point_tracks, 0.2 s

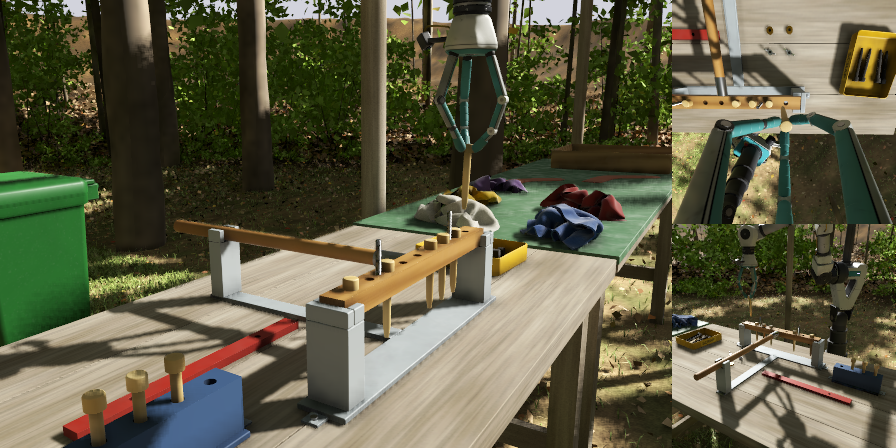R 217 -130 979, 1 98 20, 90 -10 43, 14, tips 0 -11 198, 13 8 199, -12 8 199. Base. Camera 369, -1 -98 -21
0: (468.9, 68.9, 0.955)
1: (458.0, 144.4, 0.971)
2: (474.6, 143.6, 0.986)
3: (0.000, -0.011, 0.198)
4: (0.013, 0.008, 0.199)
5: (-0.012, 0.008, 0.199)
base: (0.000, 0.000, 0.000)

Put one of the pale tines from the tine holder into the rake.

0: (470.1, 80.1, 0.961)
1: (462.8, 154.6, 0.982)
2: (472.5, 154.0, 0.990)
3: (0.000, 0.001, 0.194)
4: (-0.007, -0.002, 0.191)
5: (0.007, -0.002, 0.191)
